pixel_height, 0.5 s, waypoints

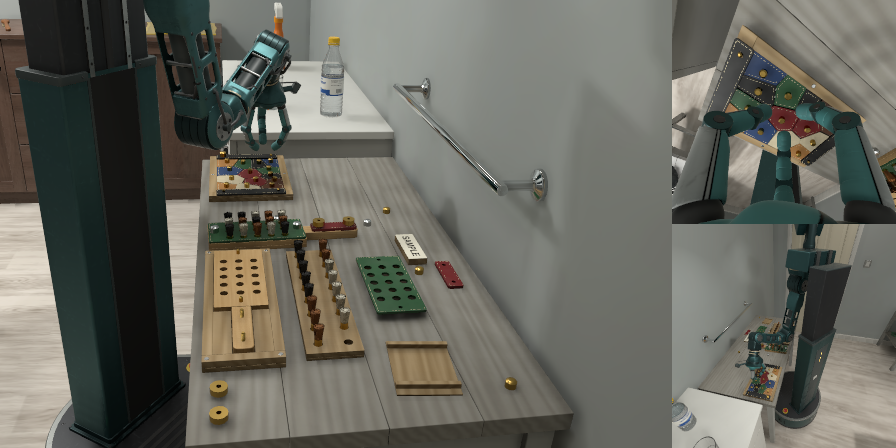R -147 491 1460, -2 100 1, 24 1 -97, 34, tips 0 -25 152, 22 13 153, -22 13 153. Base. Camera 576, 2 43 90, 100 -5 0

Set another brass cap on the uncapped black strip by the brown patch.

R323162075499565504501t500500500i500500500m500500500 B500500500
